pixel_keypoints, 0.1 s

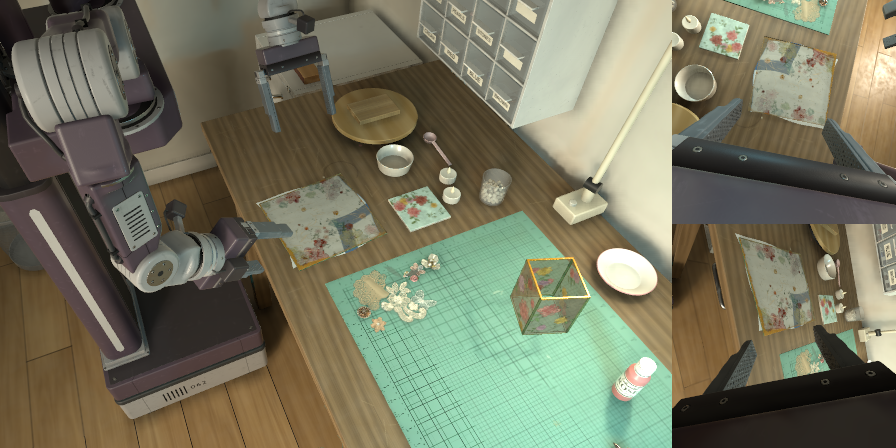R -115 44 927, 52 -1 86, 59 -71 -37, 80. L -65 -213 1066, 21 89 41, -89 35 -31, 110. Camera 845, 0 -65 -76

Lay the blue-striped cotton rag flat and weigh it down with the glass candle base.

done
